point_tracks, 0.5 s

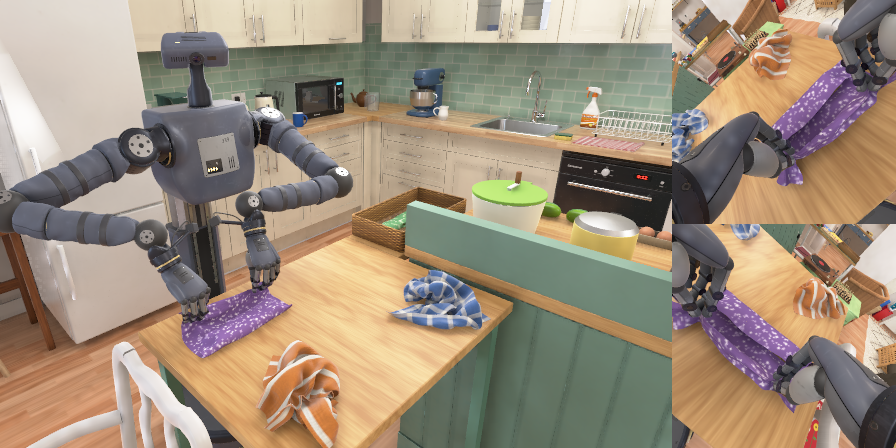R -333 216 1093, -2 85 53, 84 30 -46, 0, tips 15 36 125, 22 49 125, 5 50 125, -13 47 121, -28 49 110. L -214 168 1204, -13 90 42, -55 -42 72, 0, tips 15 -38 125, 23 -51 126, 4 -49 124, -13 -47 122, -28 -49 109. Base. Camera 679, -2 -92 -40
0: (191.2, 272.6, 1.030)
1: (195.8, 309.9, 1.097)
2: (201.5, 313.2, 1.088)
3: (0.015, 0.036, 0.125)
4: (0.022, 0.049, 0.125)
5: (0.005, 0.050, 0.125)
6: (-0.013, 0.047, 0.121)
7: (-0.028, 0.049, 0.110)
10: (257.9, 246.3, 1.153)
11: (254.0, 283.5, 1.211)
12: (257.1, 287.3, 1.196)
13: (0.015, -0.038, 0.125)
14: (0.023, -0.051, 0.126)
15: (0.004, -0.049, 0.124)
16: (-0.013, -0.047, 0.122)
17: (-0.028, -0.049, 0.109)
base: (0.000, 0.000, 0.000)

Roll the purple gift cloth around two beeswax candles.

0: (193.7, 272.4, 1.017)
1: (197.5, 309.3, 1.087)
2: (203.3, 312.7, 1.078)
3: (0.018, 0.067, 0.111)
4: (0.019, 0.032, 0.117)
5: (0.005, 0.043, 0.122)
7: (-0.028, 0.050, 0.110)
10: (262.0, 245.6, 1.141)
11: (256.5, 282.4, 1.201)
12: (259.6, 286.5, 1.187)
13: (0.019, -0.070, 0.111)
14: (0.019, -0.032, 0.117)
15: (0.004, -0.044, 0.121)
